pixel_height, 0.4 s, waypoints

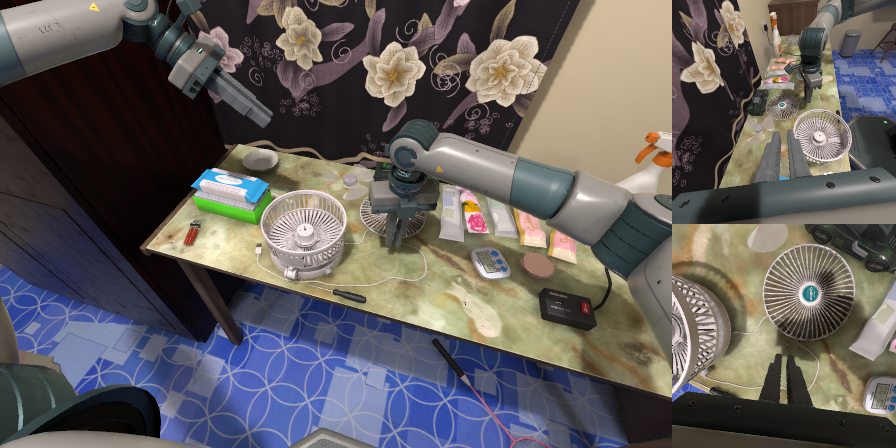R 133 567 452, 0 100 0, 100 0 8, 9. L -147 330 583, 71 71 -3, -4 0 -100, 12. Base. Head 17 48. Camera 614, 0 75 66, 100 0 0

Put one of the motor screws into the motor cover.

R390246010500508499501 L263116285 B500500500
